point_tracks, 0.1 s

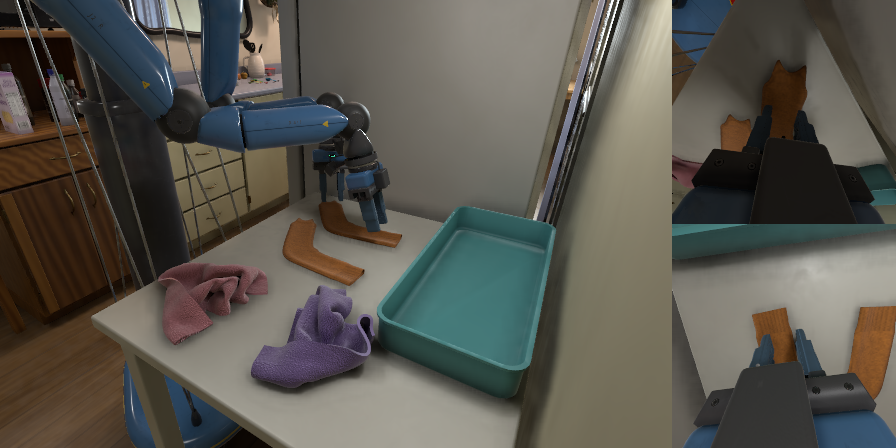R 90 -4 821, 26 92 31, -46 40 -80, 34. L -10 -73 983, 2 97 26, 99 -5 12, 34. Base. Camera 1218, 0 -89 -45
0: (362.9, 169.1, 0.784)
1: (380.3, 216.7, 0.842)
2: (371.2, 226.2, 0.799)
10: (329.9, 149.3, 0.952)
11: (341.2, 195.0, 0.986)
12: (321.0, 195.9, 0.980)
base: (0.000, 0.000, 0.000)

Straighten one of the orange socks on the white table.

0: (366.9, 171.1, 0.802)
1: (384.1, 217.4, 0.860)
2: (375.5, 226.9, 0.817)
10: (329.9, 149.2, 0.952)
11: (341.2, 194.9, 0.986)
12: (321.0, 195.9, 0.980)
